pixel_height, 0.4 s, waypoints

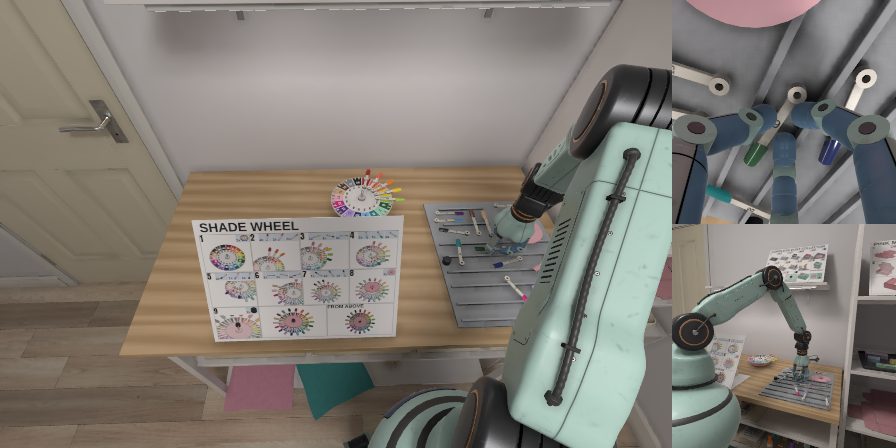R 447 716 490, 1 100 3, -3 3 -100, 15, tips 0 -15 146, 14 7 146, -14 8 146. Base. Camera 741, 0 78 63, 100 0 0

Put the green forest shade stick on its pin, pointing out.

R496247024500500500492t500503501i496499500m504498500 B500500500
